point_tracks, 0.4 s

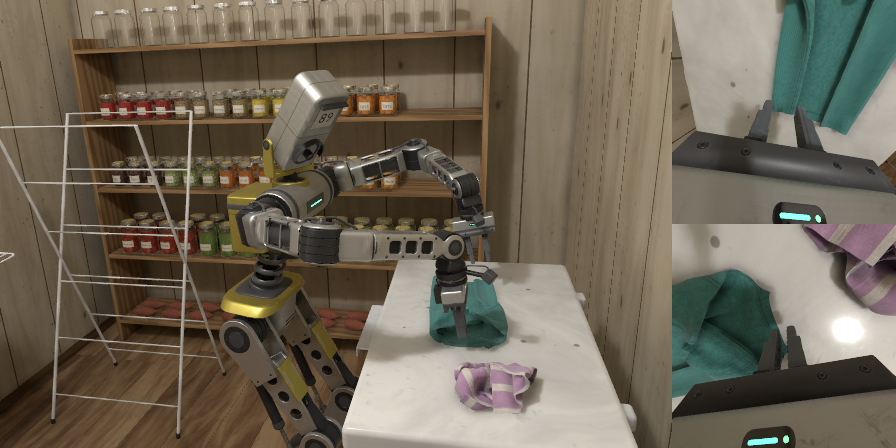R 286 242 1312, 22 94 26, -27 31 -91, 10. L 400 93 1603, 24 94 24, -94 17 28, 31. Base. Camera 1535, -4 -95 -30
0: (452.3, 281.1, 1.282)
1: (461.6, 326.4, 1.326)
2: (460.7, 332.7, 1.299)
10: (471.1, 216.0, 1.574)
11: (469.9, 258.1, 1.610)
12: (488.5, 255.2, 1.596)
base: (0.000, 0.000, 0.000)

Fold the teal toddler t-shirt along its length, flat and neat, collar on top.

0: (437.9, 273.9, 1.255)
1: (452.4, 314.4, 1.315)
2: (447.1, 326.9, 1.274)
10: (471.1, 215.9, 1.574)
11: (469.8, 258.1, 1.611)
12: (488.5, 255.2, 1.596)
